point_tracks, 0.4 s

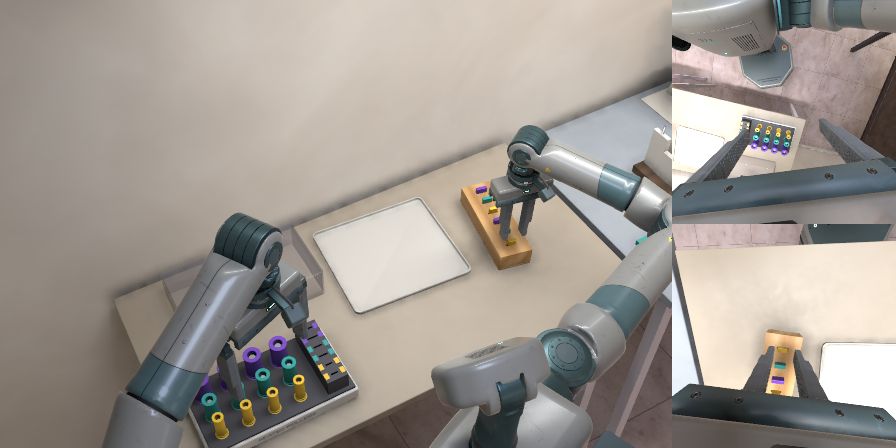R 406 16 1938, 3 68 73, -96 23 -17, 36. L -100 202 1262, 4 67 74, -65 58 -49, 128. Base. Camera 1550, -4 -68 -74
0: (518.9, 193.1, 1.850)
1: (523.5, 227.3, 1.942)
2: (501.0, 232.9, 1.933)
10: (259.2, 310.4, 1.174)
11: (232.5, 392.1, 1.226)
12: (300.9, 326.9, 1.299)
base: (0.000, 0.000, 0.000)

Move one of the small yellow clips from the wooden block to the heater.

0: (518.5, 195.2, 1.855)
1: (523.2, 228.9, 1.948)
2: (500.8, 234.6, 1.939)
10: (259.1, 310.5, 1.174)
11: (232.4, 392.2, 1.226)
12: (300.8, 327.0, 1.299)
